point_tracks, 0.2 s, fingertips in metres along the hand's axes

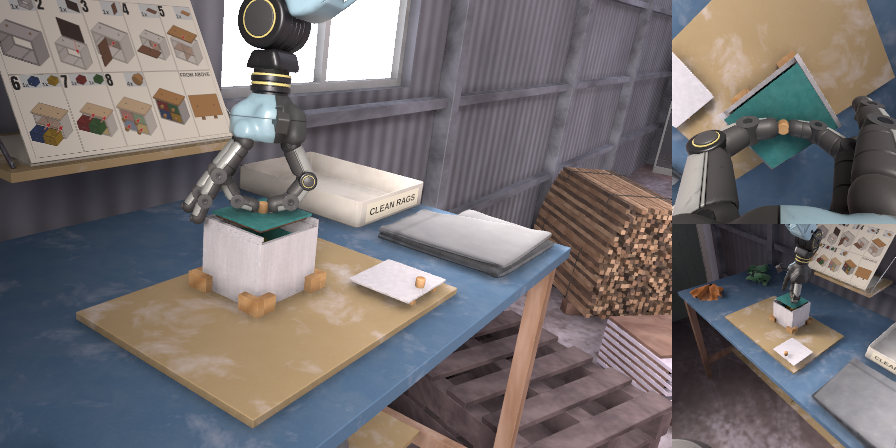R -113 -21 955, -9 98 18, -96 -4 -27, 9, tips 0 -18 157, 30 97 176, 0 14 159, -30 108 170. Camera 1246, 10 -94 -33
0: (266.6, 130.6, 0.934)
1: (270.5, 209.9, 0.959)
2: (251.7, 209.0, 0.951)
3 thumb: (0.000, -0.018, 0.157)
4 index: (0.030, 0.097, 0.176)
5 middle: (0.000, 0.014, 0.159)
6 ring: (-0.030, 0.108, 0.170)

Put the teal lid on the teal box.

0: (266.0, 137.4, 0.937)
1: (267.0, 216.1, 0.961)
2: (254.1, 215.6, 0.956)
3 thumb: (0.000, -0.006, 0.151)
5 middle: (0.000, -0.006, 0.147)
6 ring: (-0.030, 0.109, 0.170)
